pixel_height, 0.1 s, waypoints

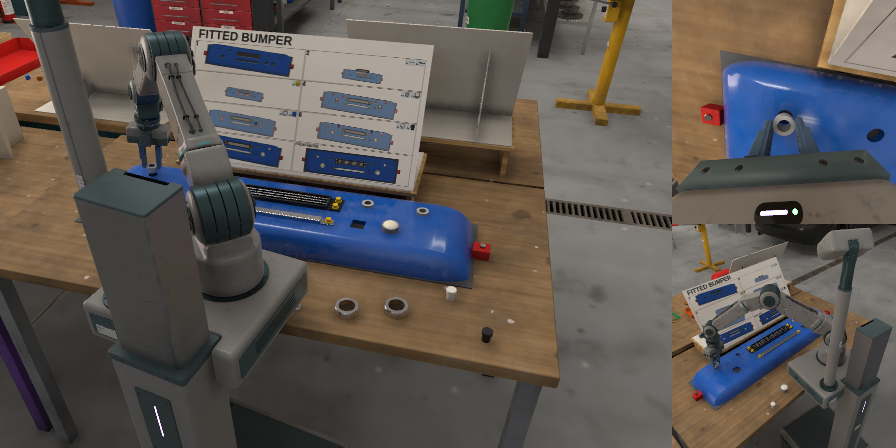R -538 787 1434, -10 99 0, 99 10 0, 31. Base. Camera 890, 0 57 82, 100 0 0

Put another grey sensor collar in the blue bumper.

R151164096500500499490 B501500500
